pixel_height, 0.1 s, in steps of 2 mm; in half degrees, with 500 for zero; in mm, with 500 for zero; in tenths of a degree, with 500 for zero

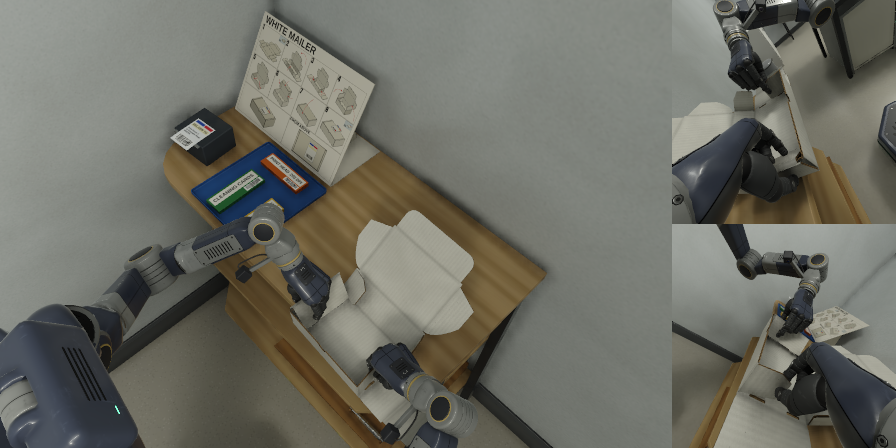R 80 1125 456, -21 93 29, -54 -36 76, 0, tips 14 42 123, 17 53 125, 6 44 67, -10 41 59, -21 40 54. L -63 1129 601, 0 100 0, -77 0 64, 18, tips 15 -24 125, 15 -69 125, 6 -44 72, -10 -40 65, -22 -39 58. Base. Camera 2019, 0 80 60, 100 0 0

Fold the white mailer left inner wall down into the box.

R374370447500500500500t506529485i505472484m500500497r500501497l500501498 L307309444500500500498t500499500i500501500m500501500r500500500l500500500 B500500500
